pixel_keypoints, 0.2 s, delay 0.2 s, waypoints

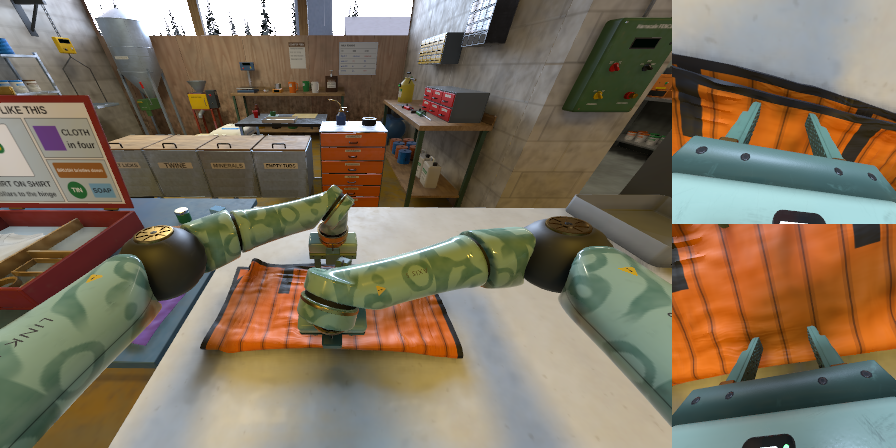R -5 218 464, 1 59 81, 100 0 -1, 63. L -8 126 597, -1 77 63, 100 0 1, 63. Base. Head 0 35. Camera 469, 0 -82 -57

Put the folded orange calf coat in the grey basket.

R495634508 L496522503512571503481571503 B500501500 E500501
